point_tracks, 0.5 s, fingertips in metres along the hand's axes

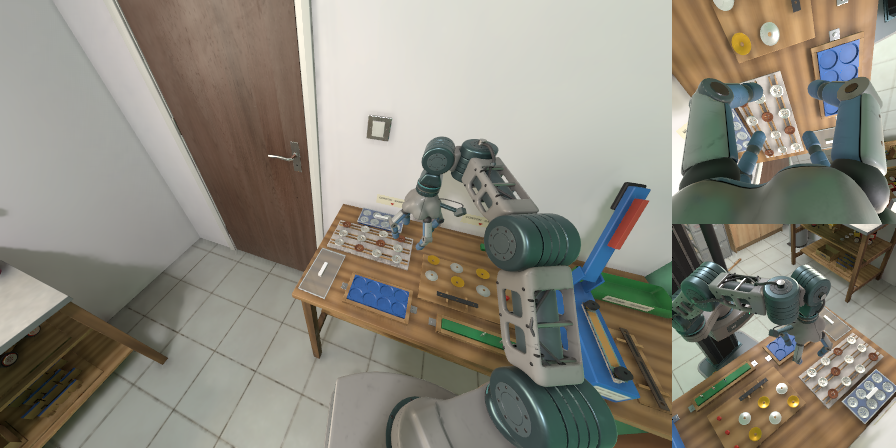R 245 26 712, 0 72 69, -99 9 -9, 84, tips 0 -49 158, 54 0 158, 0 54 158, -54 0 158. Base. Camera 717, 0 -72 -70
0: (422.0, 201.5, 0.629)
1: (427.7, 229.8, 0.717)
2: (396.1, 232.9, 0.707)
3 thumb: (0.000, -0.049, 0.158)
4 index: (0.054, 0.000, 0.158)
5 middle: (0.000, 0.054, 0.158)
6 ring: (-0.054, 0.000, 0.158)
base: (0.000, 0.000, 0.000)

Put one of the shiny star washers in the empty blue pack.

0: (382.7, 204.3, 0.700)
1: (385.8, 229.2, 0.790)
2: (369.1, 232.9, 0.777)
3 thumb: (0.000, -0.032, 0.158)
4 index: (0.030, 0.000, 0.158)
5 middle: (0.000, 0.030, 0.158)
6 ring: (-0.030, 0.000, 0.158)
base: (0.000, 0.000, -0.001)
